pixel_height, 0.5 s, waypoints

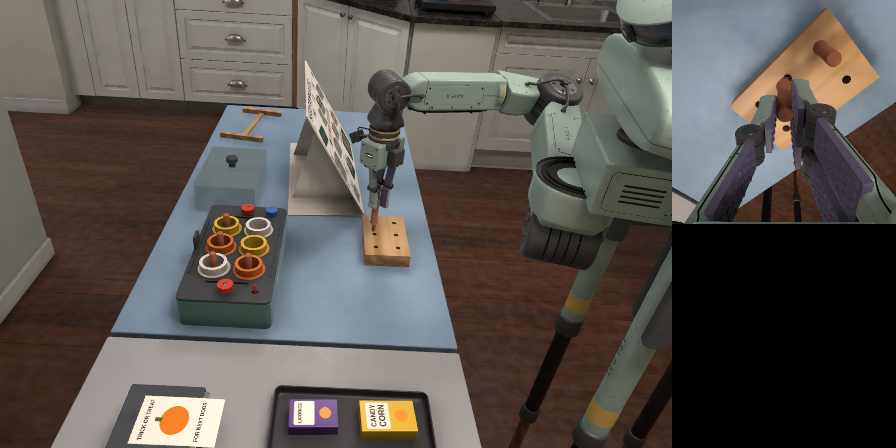R 121 585 983, 0 100 0, 70 0 72, 10. Base. Camera 710, 3 55 83, 100 -5 0

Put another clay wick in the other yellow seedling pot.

R341190163500500500496 B500500500
